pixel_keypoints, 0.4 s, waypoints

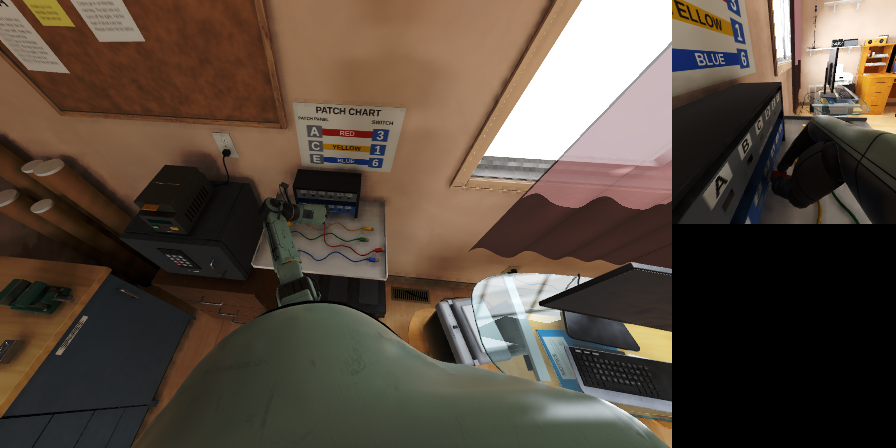R -63 -55 990, 19 -3 98, 97 16 -19, 1, tips 20 42 148, 21 70 150, 8 55 76, -14 52 68. Head -15 54. Camera 826, 0 -59 -81

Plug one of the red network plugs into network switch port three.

R477476508484477506486477508t505517495i503481493m500500500r500500500
